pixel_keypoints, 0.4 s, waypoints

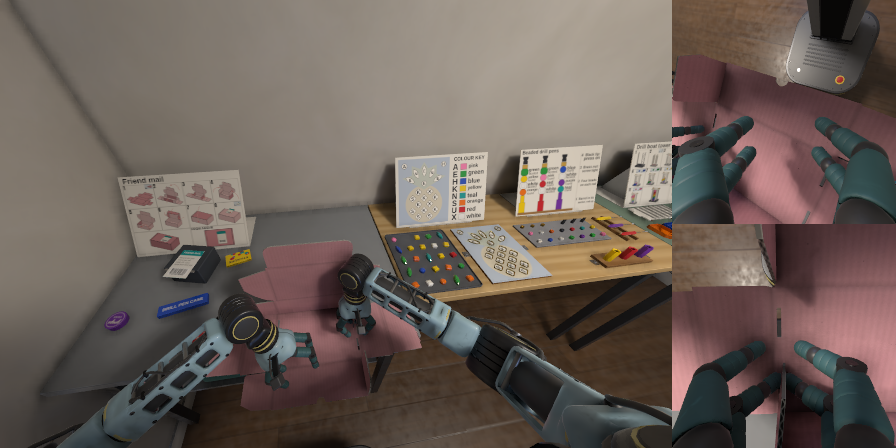R 51 297 648, 2 83 55, -99 8 -9, 29, tips 18 -27 131, 19 18 131, -19 5 126, -19 -8 127. L -90 337 532, 39 75 54, -85 51 -10, 63, tips 19 40 131, 19 -39 131, -19 -39 131, -19 40 131. Base. Camera 1445, 0 -76 -65

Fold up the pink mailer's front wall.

R518613509523651506509655507t500500500i500500500m500488495r500515493 L412726442449785388471721425t500500500i500499500m500500500r500500500 B500500500
